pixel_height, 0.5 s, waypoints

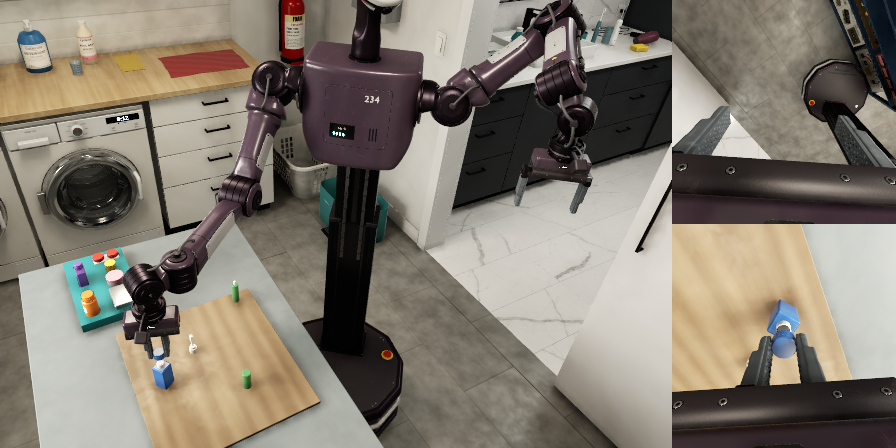R -350 967 778, 0 100 0, -98 0 -21, 24. L 499 634 955, 0 100 0, -99 0 16, 110. Base. Camera 1085, 3 60 80, 100 -5 0

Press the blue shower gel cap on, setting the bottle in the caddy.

R160362082500500500476 L545202451 B500500500
